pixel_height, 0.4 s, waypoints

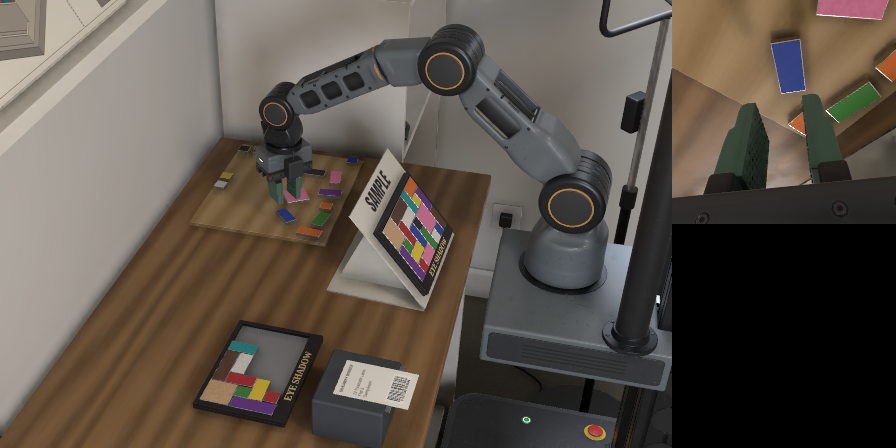R -94 1033 1601, 0 100 0, 85 0 53, 27. Base. Camera 1111, 0 57 82, 100 -1 0

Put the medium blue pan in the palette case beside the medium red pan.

R285204040501502500500 B500500500
